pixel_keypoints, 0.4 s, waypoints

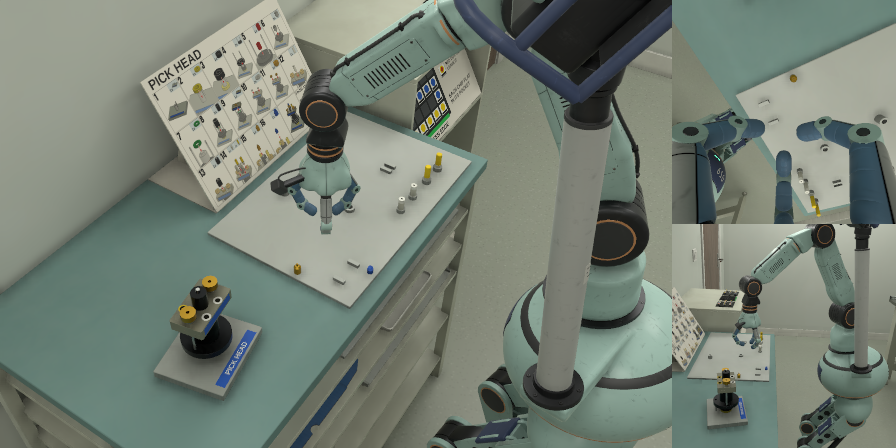R -20 -11 1292, -2 72 70, -6 -70 71, 36, tips 0 -31 134, 20 12 133, -20 12 133. Base. Camera 1041, 1 -71 -70

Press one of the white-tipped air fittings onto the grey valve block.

R523399552525485554516461545t500507498i497499499m503499499 B500500500
